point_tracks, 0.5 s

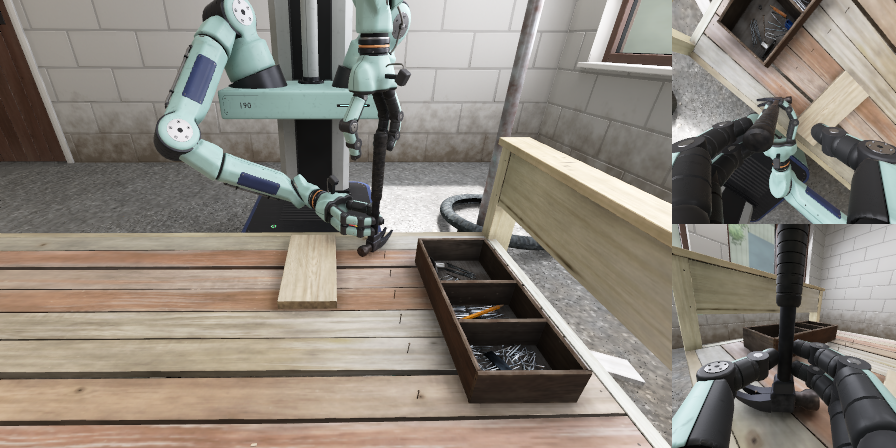R 93 -4 839, 73 34 -59, -68 36 -63, 13, tips 0 -17 176, 15 18 177, -15 19 177. L 74 -171 721, 1 87 50, -69 37 -62, 72, tips 0 47 175, 15 -50 177, -15 -45 177. Camera 823, 0 -88 -48
0: (336.8, 206.7, 0.910)
1: (375.6, 219.0, 0.849)
2: (367.6, 223.6, 0.829)
3: (0.000, -0.017, 0.176)
4: (0.015, 0.018, 0.177)
5: (-0.015, 0.019, 0.177)
10: (371.4, 85.2, 0.662)
11: (355.4, 149.3, 0.693)
12: (381.9, 140.0, 0.750)
13: (0.000, 0.047, 0.175)
14: (0.015, -0.050, 0.177)
15: (-0.015, -0.045, 0.177)

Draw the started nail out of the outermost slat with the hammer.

0: (336.2, 205.5, 0.907)
1: (373.5, 218.4, 0.842)
2: (368.6, 221.8, 0.830)
3: (0.000, 0.002, 0.167)
4: (0.015, 0.000, 0.170)
5: (-0.015, 0.001, 0.170)
10: (361.2, 86.3, 0.643)
11: (351.0, 151.5, 0.685)
12: (374.2, 140.7, 0.730)
14: (0.015, -0.041, 0.176)
